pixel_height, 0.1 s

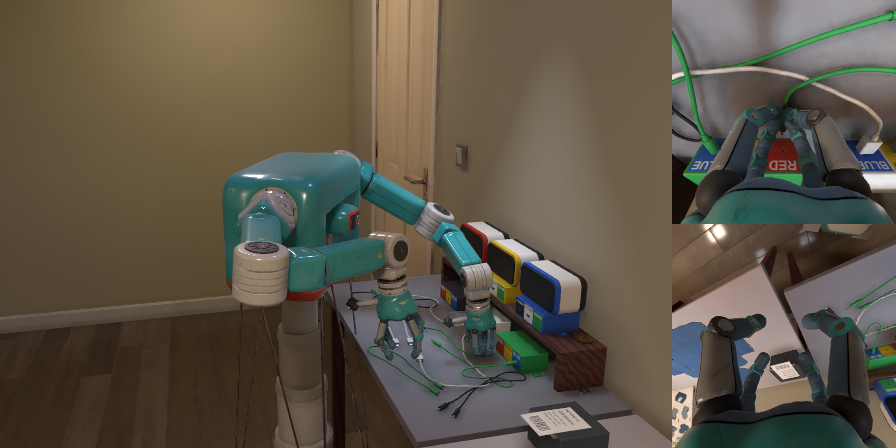R 130 601 1195, 16 99 -2, 82 -12 56, 55, tips 0 -34 123, 34 0 123, 0 34 123, -34 0 123. L 383 800 1571, 12 99 3, -84 9 53, 6, tips 0 6 122, 7 0 123, 0 -13 126, -10 0 126. Base. Camera 816, 0 27 96, 100 1 0

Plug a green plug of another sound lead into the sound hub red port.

R402347215t500499500i500500500m500500500r500500500 L480348022501496497495t500476481i465500466m500544460r543500459 B500500500
